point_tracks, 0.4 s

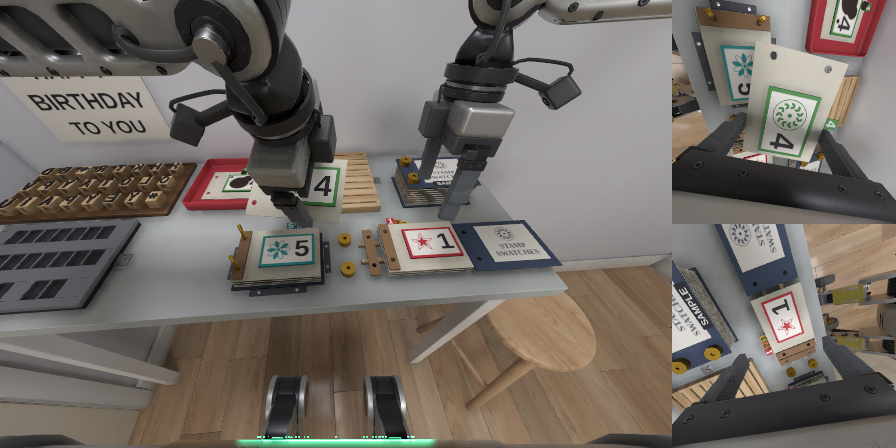R 148 -52 334, -4 77 63, -4 63 -77, 102. L -36 -56 320, 11 33 94, 12 -94 32, 99. Base. Head 0 49. Camera 342, 0 -66 -75
0: (468.5, 97.2, 0.258)
1: (423.6, 169.7, 0.381)
2: (449.0, 212.4, 0.287)
10: (281.5, 119.5, 0.207)
11: (315.7, 148.8, 0.339)
12: (302.5, 223.0, 0.301)
base: (0.000, 0.000, 0.000)
head: (-0.001, 0.848)

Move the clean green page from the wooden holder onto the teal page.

0: (487.2, 140.2, 0.253)
1: (431.7, 187.0, 0.386)
2: (466.7, 249.0, 0.300)
10: (268.4, 126.4, 0.218)
11: (295.6, 174.8, 0.350)
12: (286.6, 239.4, 0.286)
head: (-0.004, 0.847)
